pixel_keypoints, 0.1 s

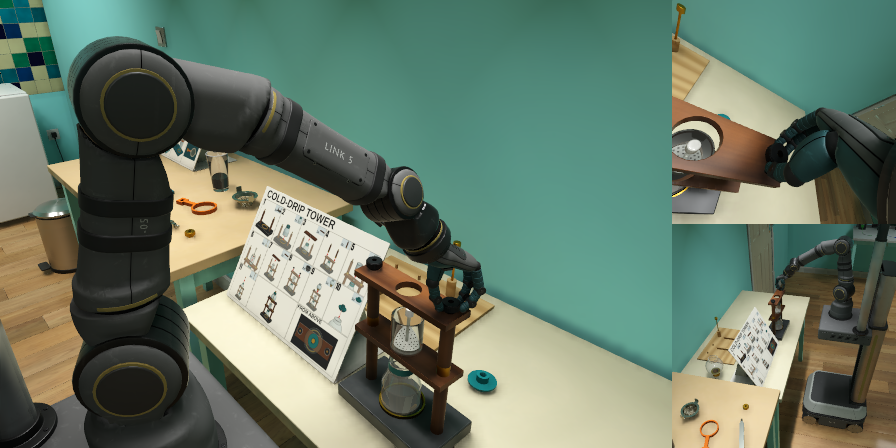R 168 116 706, 0 90 44, 97 -11 21, 20, tips 13 23 104, 18 57 105, 3 55 105. Base. Camera 708, -1 -90 -44

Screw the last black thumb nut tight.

R621507500604614509622617491t502509498i499492498m500497499 B500500500
